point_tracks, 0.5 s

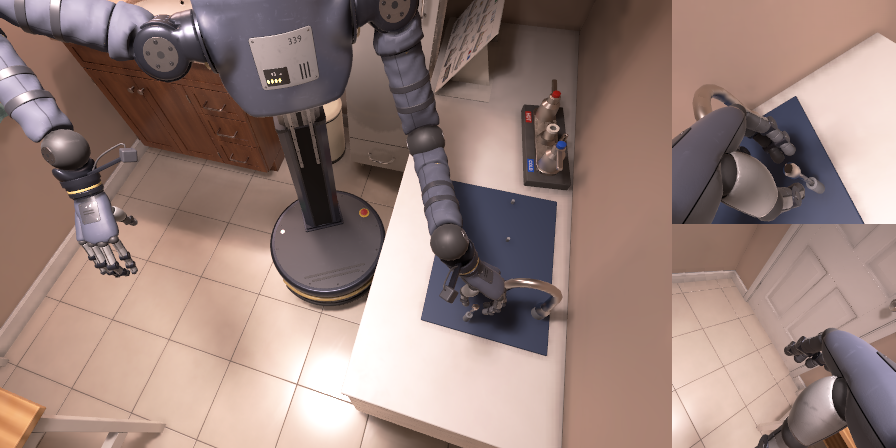R -435 45 807, 8 48 87, 21 85 -49, 96, tips 15 -12 123, 21 106 124, 4 106 125, -13 107 122, -28 104 102. L 327 188 881, 4 59 80, -95 -23 21, 29, tips 15 -25 125, 23 -69 125, 6 -69 125, -10 -40 66, -22 -39 60. Base. Camera 1011, -8 -48 -87
0: (94.3, 215.9, 0.702)
1: (131.6, 221.0, 0.835)
2: (128.8, 268.7, 0.778)
3: (0.015, -0.012, 0.123)
4: (0.021, 0.106, 0.124)
5: (0.004, 0.106, 0.125)
6: (-0.013, 0.107, 0.122)
7: (-0.028, 0.104, 0.102)
10: (490.9, 279.2, 0.785)
11: (464.8, 300.8, 0.886)
12: (486.6, 306.7, 0.876)
13: (0.015, -0.025, 0.125)
14: (0.023, -0.069, 0.125)
15: (0.006, -0.069, 0.125)
16: (-0.010, -0.040, 0.066)
17: (-0.022, -0.039, 0.060)
base: (0.000, 0.000, 0.000)

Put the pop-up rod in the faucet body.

0: (94.3, 215.9, 0.702)
1: (131.7, 221.0, 0.835)
2: (128.9, 268.7, 0.778)
10: (490.0, 280.2, 0.790)
11: (466.0, 302.2, 0.891)
12: (484.1, 307.0, 0.882)
13: (0.015, -0.030, 0.125)
14: (0.023, -0.065, 0.125)
15: (0.006, -0.064, 0.125)
17: (-0.021, -0.039, 0.060)
